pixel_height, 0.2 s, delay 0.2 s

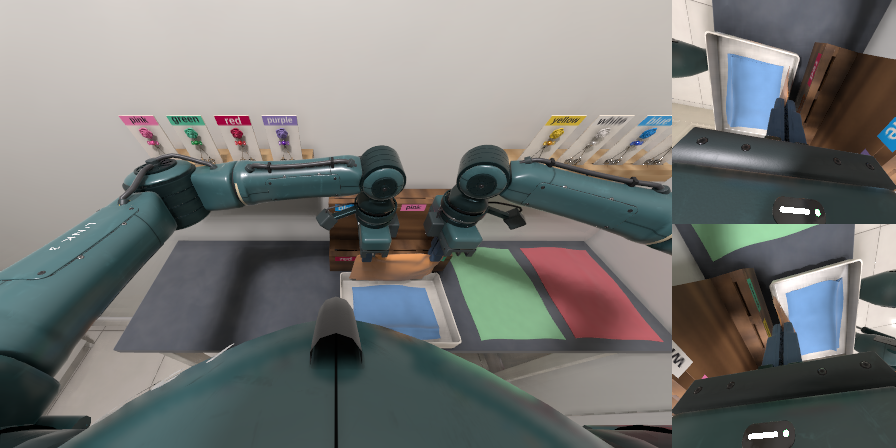R 212 399 273, 0 100 0, -2 0 -100, 2. L 65 399 272, 0 100 1, -1 -1 100, 2. Base. Head 0 48. Camera 545, 0 74 67, 100 0 0

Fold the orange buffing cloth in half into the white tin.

R433255138500500500498 L365255138500500500498 B500500500 E500499
